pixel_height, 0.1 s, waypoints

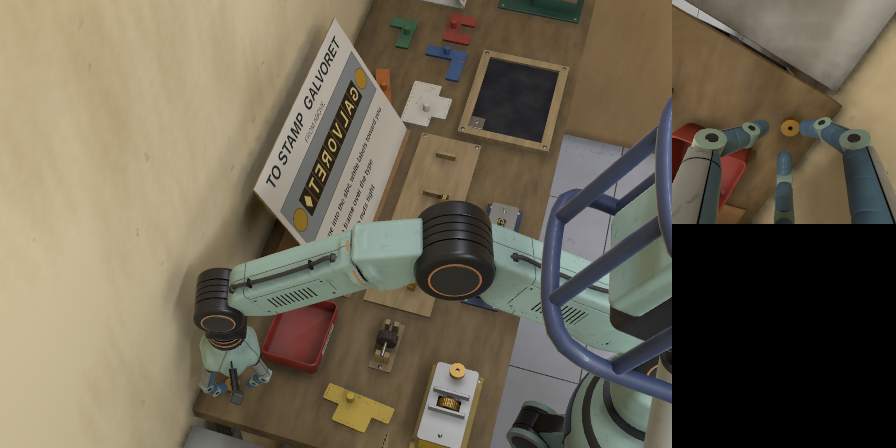R -194 1372 668, -2 100 2, -95 -3 32, 38, tips 0 -27 147, 23 14 146, -23 14 147. Base. Camera 1422, -2 81 58, 100 2 0

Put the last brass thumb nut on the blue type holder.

R230375046500500501501i500500499m500500500 B500500500
